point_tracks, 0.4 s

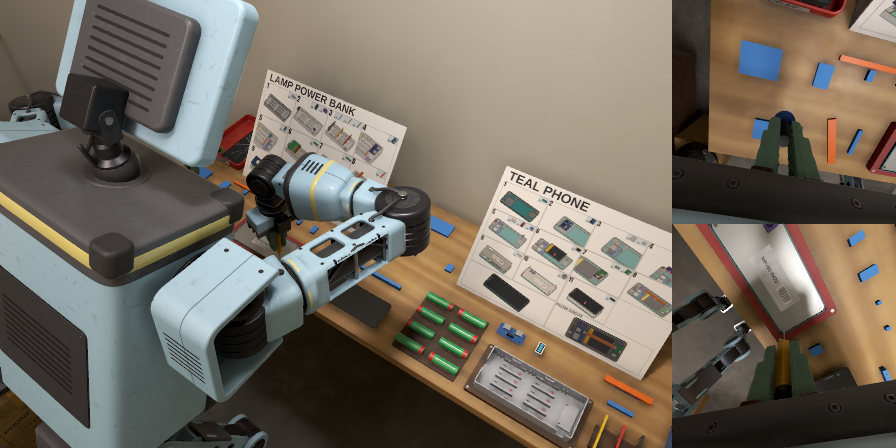R -134 43 1278, 1 66 75, 81 -45 38, 13. L -377 -147 1462, 1 67 74, 81 43 -40, 10. Base. Camera 1075, -1 -67 -75
0: (272.0, 206.0, 1.188)
1: (270.6, 244.9, 1.272)
2: (282.9, 238.3, 1.285)
10: (181.6, 130.6, 1.373)
11: (195.5, 169.1, 1.456)
12: (187.4, 164.6, 1.468)
base: (0.000, 0.000, 0.000)

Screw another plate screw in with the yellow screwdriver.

0: (272.3, 206.6, 1.189)
1: (272.7, 241.4, 1.281)
2: (280.8, 243.5, 1.277)
10: (181.7, 130.5, 1.373)
11: (194.3, 168.2, 1.458)
12: (188.8, 165.1, 1.466)
